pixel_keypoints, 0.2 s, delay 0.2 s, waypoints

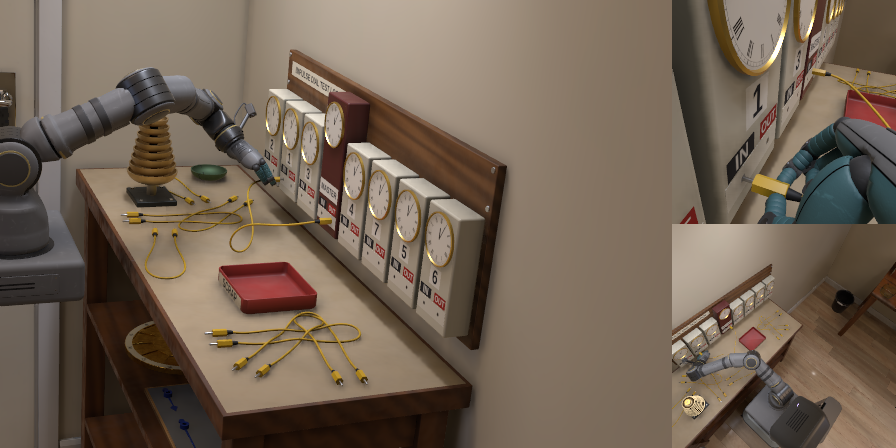R -134 -84 2207, 51 71 48, 35 34 -87, 1, tips 15 27 90, 16 45 92, 5 38 53. Base. Camera 760, 9 -94 -33

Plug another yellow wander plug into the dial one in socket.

R408376502437437501440441503t504523485i505479484m500500500 B500500500
